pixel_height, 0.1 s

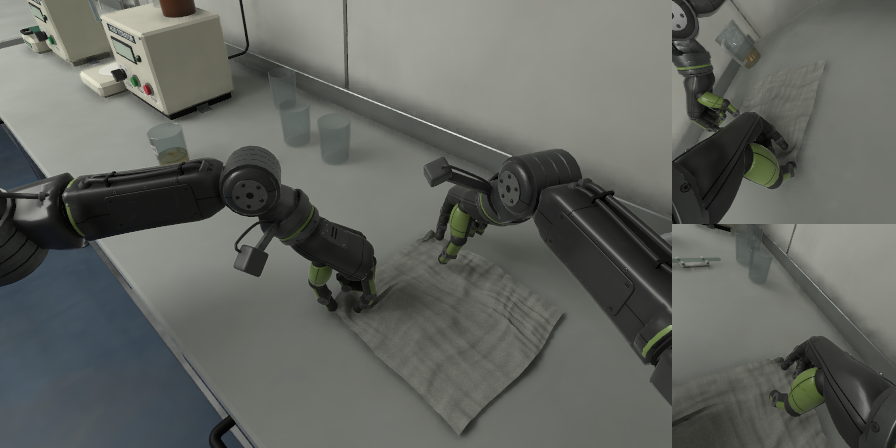R 147 459 477, -26 97 0, 8 3 100, 21, tips 16 22 124, 15 73 125, 6 43 74, -10 41 66, -21 39 60. L -5 474 379, -1 100 0, -100 -1 9, 10, tips 15 -29 124, 15 -65 125, 6 -43 72, -10 -41 64, -21 -40 58. Camera 489, -3 65 76, 100 4 0

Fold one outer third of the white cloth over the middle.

R437244018500499500499i500500500m500500500r500500499l499500499 L344304012500500501501t500500500i500499500m500500500r500500500l500500500
